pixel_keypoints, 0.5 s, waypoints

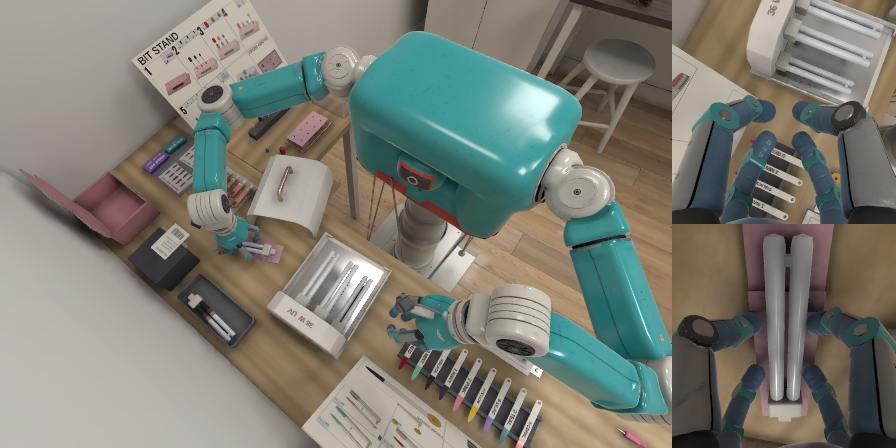R -248 58 898, 9 44 89, 85 -51 16, 49, tips 0 -31 123, 31 0 123, 0 31 123, -31 0 123. L 113 174 585, -52 26 81, -44 -90 0, 22, tips 0 18 123, 18 0 123, 0 -18 123, -18 0 123. Base. Camera 828, -9 -45 -89

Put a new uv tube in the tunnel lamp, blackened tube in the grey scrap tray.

R391502502401537505415525500t500509498i488500497m500489497r511500497 L618644500558632500567660500i500500500m500500500r500500500 B500500500
